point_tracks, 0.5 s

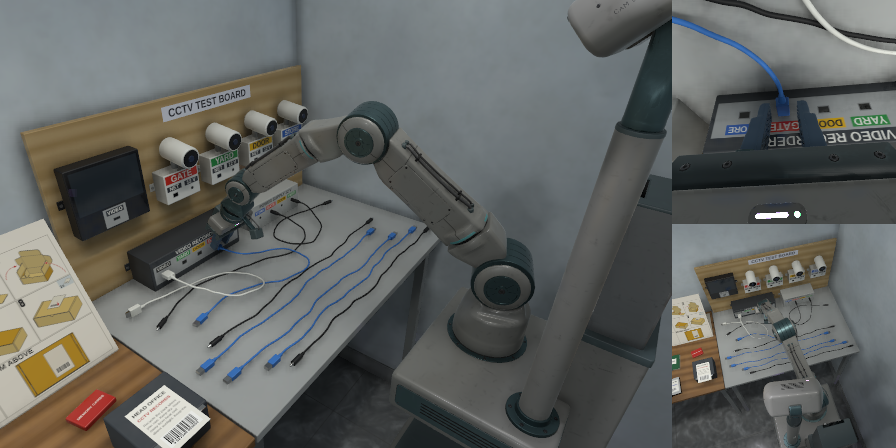R -309 47 1203, -43 60 67, -56 41 -72, 28. Base. Camera 717, 3 -86 -51
0: (231.4, 213.1, 1.123)
1: (225.5, 237.0, 1.221)
2: (212.2, 244.8, 1.186)
base: (0.000, 0.000, 0.000)

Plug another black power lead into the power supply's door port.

0: (237.1, 216.3, 1.072)
1: (225.1, 244.2, 1.159)
2: (215.7, 254.2, 1.120)
